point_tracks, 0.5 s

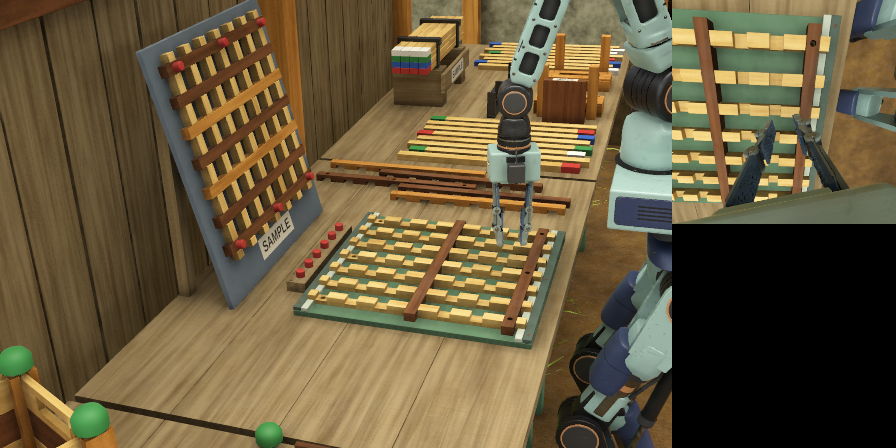R 350 20 1780, 6 91 41, 100 -3 -7, 33. Base. Camera 873, -6 -91 -42
0: (512.0, 176.8, 1.731)
1: (497.0, 233.3, 1.782)
2: (524.0, 232.4, 1.779)
base: (0.000, 0.000, 0.000)

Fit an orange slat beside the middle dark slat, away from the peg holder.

0: (496.3, 159.7, 1.818)
1: (484.1, 215.9, 1.861)
2: (506.7, 211.0, 1.876)
